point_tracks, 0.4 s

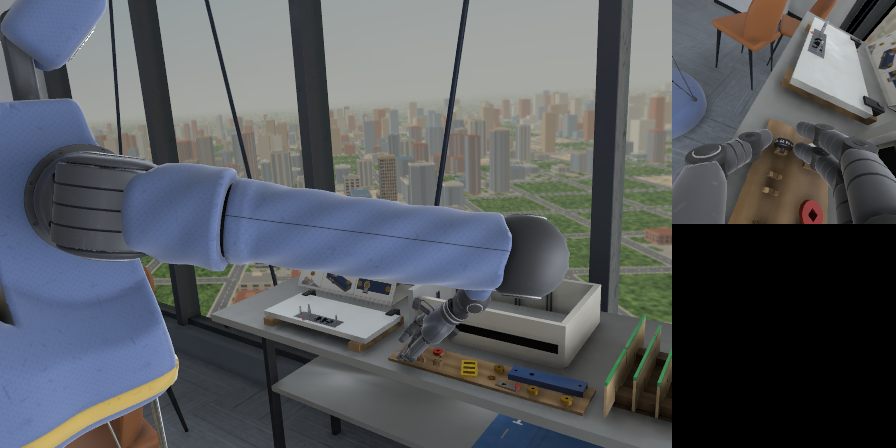R 183 321 1393, -50 59 63, 40 -49 77, 29, tips 0 -27 176, 15 25 178, -15 25 178. Base. Camera 684, -8 -97 -23
0: (434.0, 324.8, 1.317)
1: (402.6, 352.7, 1.374)
2: (408.1, 340.1, 1.412)
3: (0.000, -0.027, 0.176)
4: (0.015, 0.025, 0.178)
5: (-0.015, 0.025, 0.178)
base: (0.000, 0.000, 0.000)

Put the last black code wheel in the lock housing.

0: (433.9, 325.1, 1.317)
1: (403.0, 352.0, 1.377)
2: (407.6, 341.5, 1.409)
3: (0.000, -0.023, 0.176)
4: (0.015, 0.020, 0.178)
5: (-0.015, 0.020, 0.178)
